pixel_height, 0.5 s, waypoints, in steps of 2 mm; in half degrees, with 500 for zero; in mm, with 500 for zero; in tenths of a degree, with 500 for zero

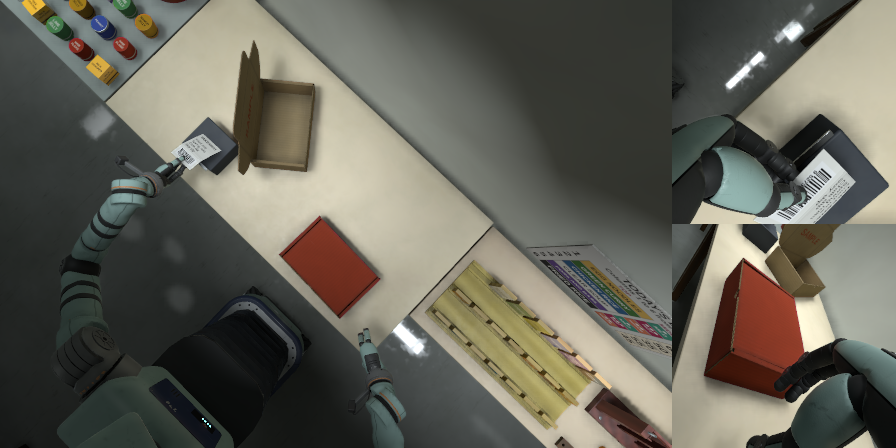R 73 1160 -234, 1 100 8, -22 -7 97, 42, tips 12 12 104, 18 66 105, 3 67 105. L -429 1167 264, 57 34 75, 24 -94 25, 0, tips 13 -34 105, 18 -44 105, 3 -43 106. Base. Camera 2084, 0 100 8, 100 0 0

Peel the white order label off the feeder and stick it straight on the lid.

R363325462499485496500t500499500i500500500m500500500 L206204471500500500501t500493498i500503499m500503499 B500500500
